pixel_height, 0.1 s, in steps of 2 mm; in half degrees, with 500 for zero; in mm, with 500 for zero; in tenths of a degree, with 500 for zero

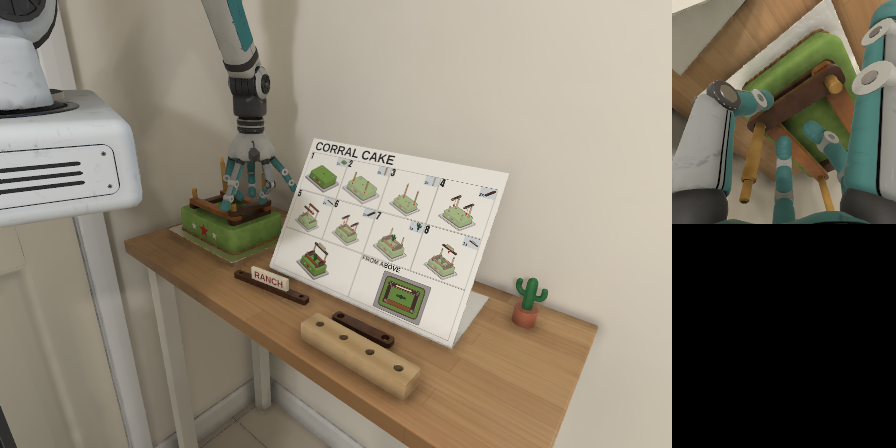R -187 311 896, -2 100 -1, -77 0 64, 43, tips 0 -30 146, 103 -33 138, 17 23 146, -17 24 146, -101 -33 138. Base. Camera 1257, 1 39 92, 100 -3 0

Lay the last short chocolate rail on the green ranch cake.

R250181490500499500504t500499500i507497494m501502500r499501500l490497492 B500500500
